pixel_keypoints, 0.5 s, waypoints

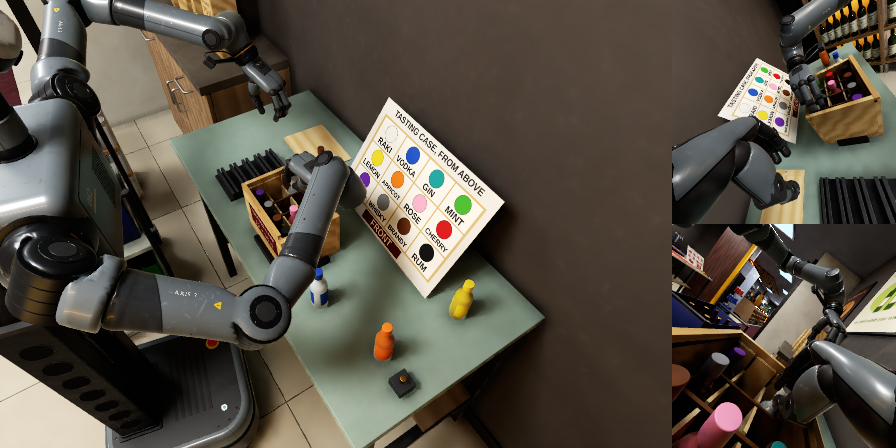R -109 -109 1096, -32 23 92, -54 -84 2, 9, tips 17 35 122, 24 56 124, 6 64 127, -14 43 57. L -175 -296 1142, 1 63 77, -88 -37 31, 34, tips 16 -21 124, 26 -72 124, 6 -72 124, -13 -40 66. Base. Camera 911, -1 -64 -77

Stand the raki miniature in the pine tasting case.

R467406498460441498452423498t500497500i500502500m500503500r500500500 L427271501426328500441335502t500500500i500500500m500500500r500500500 B500500500
